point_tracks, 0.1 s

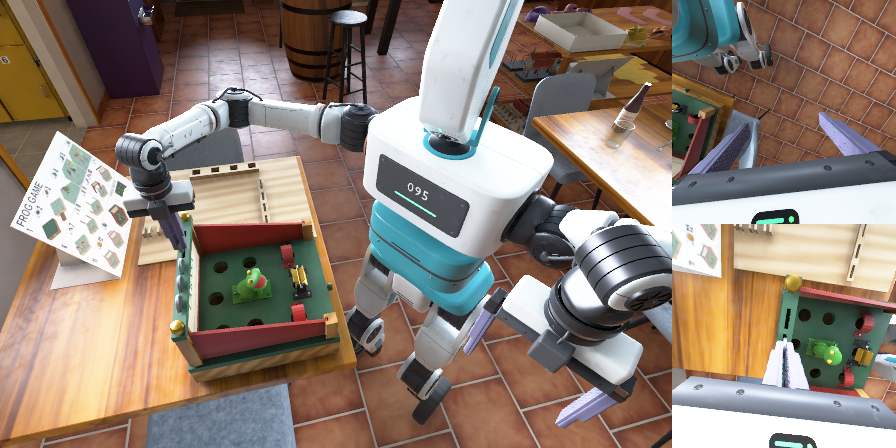R -369 44 878, -2 68 73, 97 -15 17, 6. L 252 216 520, -2 69 73, 71 52 -47, 128. Base. Camera 939, 2 -69 -73
0: (162.5, 205.0, 0.790)
1: (172.8, 242.5, 0.875)
2: (184.3, 240.8, 0.880)
10: (554.2, 337.8, 0.433)
11: (568.7, 418.2, 0.485)
12: (468.8, 341.8, 0.555)
base: (0.000, 0.000, 0.000)

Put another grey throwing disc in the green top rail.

0: (163.5, 206.2, 0.793)
1: (173.4, 243.5, 0.879)
2: (185.5, 241.7, 0.883)
